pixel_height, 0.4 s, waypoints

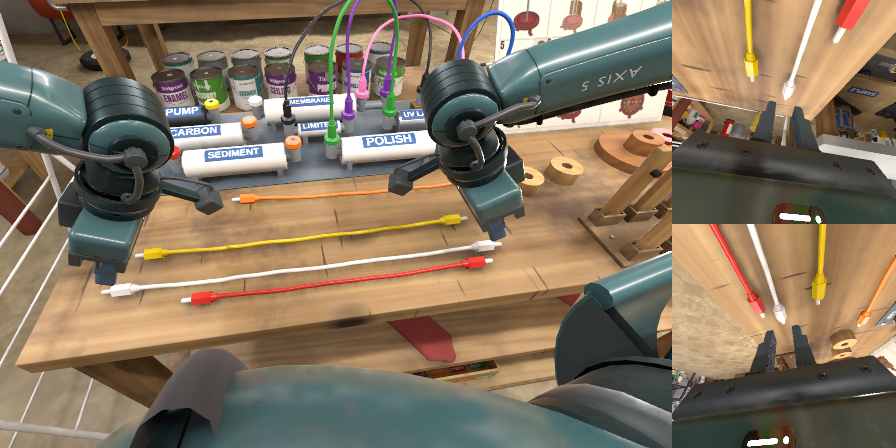R 215 324 295, 49 87 7, -14 0 99, 24. L -278 322 223, -49 87 -7, 14 0 -99, 24. Base. Head -20 48. Camera 382, 0 74 67, 100 0 0

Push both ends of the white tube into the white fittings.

R481240021500499499500 L122282023501499500500 B500500500
